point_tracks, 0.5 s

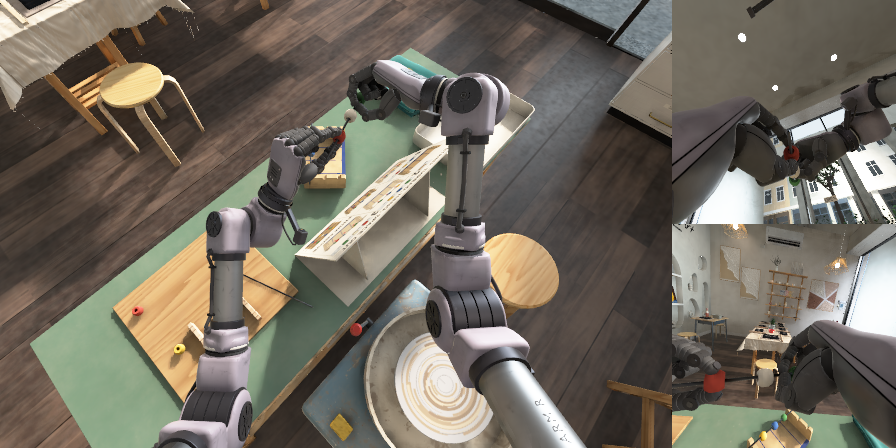R 34 -220 605, -67 26 69, -43 -90 -8, 0, tips 15 39 109, 21 51 110, 5 44 70, -11 41 62, -27 38 56. L -4 -152 564, 77 -59 22, 15 51 85, 9, tips 15 -28 124, 21 -59 125, 5 -45 63, -12 -43 56, -28 -40 51. Base. Head 0 65. Camera 806, 0 -43 -90
0: (405.7, 67.2, 0.521)
1: (355.2, 110.3, 0.606)
2: (350.6, 100.4, 0.604)
3: (0.015, 0.039, 0.109)
4: (0.021, 0.051, 0.110)
5: (0.005, 0.044, 0.070)
6: (-0.011, 0.041, 0.062)
7: (-0.027, 0.038, 0.056)
10: (276.8, 174.4, 0.538)
11: (334.1, 141.7, 0.576)
12: (331.5, 129.5, 0.552)
13: (0.015, -0.028, 0.124)
14: (0.021, -0.059, 0.125)
15: (0.005, -0.045, 0.063)
16: (-0.012, -0.043, 0.056)
17: (-0.028, -0.040, 0.051)
base: (0.000, 0.000, 0.000)
head: (0.000, 1.128)

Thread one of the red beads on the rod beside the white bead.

0: (406.1, 67.7, 0.524)
1: (355.3, 110.8, 0.607)
2: (350.8, 100.9, 0.605)
3: (0.016, 0.043, 0.106)
4: (0.020, 0.046, 0.107)
10: (278.2, 172.5, 0.539)
11: (334.5, 138.4, 0.576)
12: (332.8, 129.9, 0.559)
13: (0.017, -0.036, 0.122)
14: (0.021, -0.051, 0.123)
17: (-0.027, -0.040, 0.051)
